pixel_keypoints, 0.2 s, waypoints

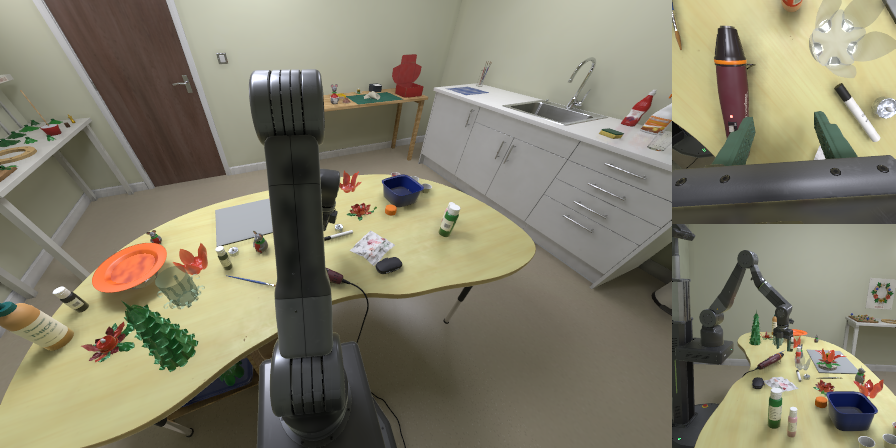R -55 35 866, -14 72 68, 23 -64 73, 64. Base. Camera 738, 0 -75 -66

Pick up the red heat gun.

R499519450492568453498541457 B500500500
